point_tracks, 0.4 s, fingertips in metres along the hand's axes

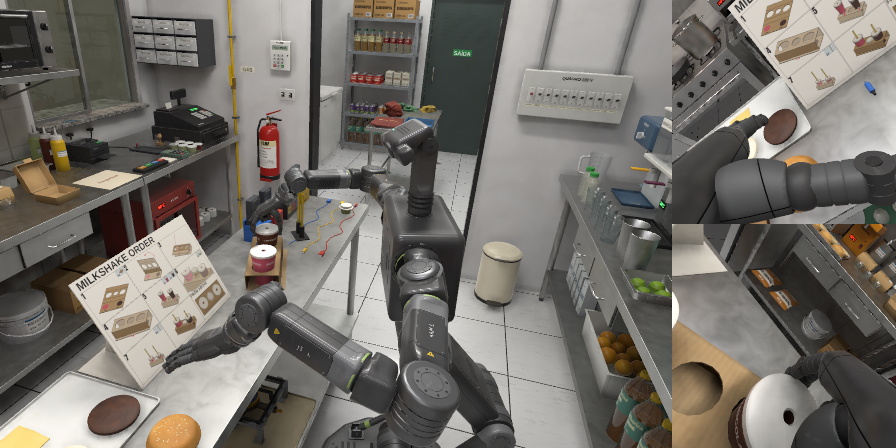R -252 28 1631, -4 90 42, -100 -1 -7, 74, tips 15 2 125, 24 92 125, 6 91 125, -10 43 56, -22 42 51. L -233 301 891, -4 91 42, 96 15 -23, 96, tips 115 7 57, 26 -141 100, 5 -153 102, -17 -145 98, -38 -123 84. Base. Camera 1709, 4 -91 -42
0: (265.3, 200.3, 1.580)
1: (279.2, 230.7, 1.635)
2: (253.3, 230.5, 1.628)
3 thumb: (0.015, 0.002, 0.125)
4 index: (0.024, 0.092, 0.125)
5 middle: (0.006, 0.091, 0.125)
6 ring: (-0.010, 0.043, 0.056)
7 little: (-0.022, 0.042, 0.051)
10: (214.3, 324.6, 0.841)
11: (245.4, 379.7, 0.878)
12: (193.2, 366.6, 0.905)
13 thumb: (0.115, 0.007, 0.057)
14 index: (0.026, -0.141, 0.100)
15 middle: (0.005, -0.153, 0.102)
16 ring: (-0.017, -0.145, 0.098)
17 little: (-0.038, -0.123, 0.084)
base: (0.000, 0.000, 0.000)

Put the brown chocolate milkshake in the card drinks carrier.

0: (265.3, 195.0, 1.573)
1: (280.1, 225.7, 1.627)
2: (252.5, 225.6, 1.620)
3 thumb: (0.016, -0.001, 0.125)
4 index: (0.024, 0.094, 0.125)
5 middle: (0.006, 0.094, 0.125)
6 ring: (-0.010, 0.042, 0.056)
10: (214.2, 324.5, 0.841)
11: (245.3, 379.6, 0.878)
12: (193.2, 366.5, 0.905)
13 thumb: (0.115, 0.008, 0.057)
15 middle: (0.004, -0.154, 0.101)
16 ring: (-0.017, -0.145, 0.097)
17 little: (-0.038, -0.123, 0.085)
